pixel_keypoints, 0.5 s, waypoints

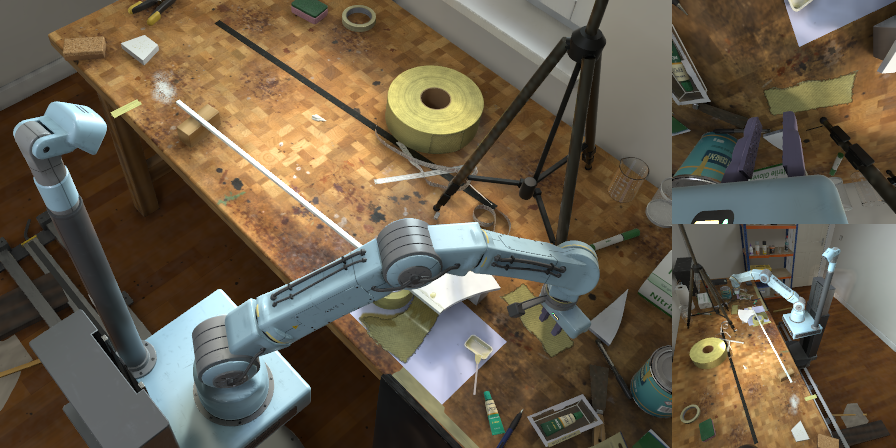R 428 191 1504, -3 58 82, -52 -71 48, 26. Base. Camera 2299, 3 -58 -82

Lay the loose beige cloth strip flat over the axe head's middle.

R738595527728650527715627525
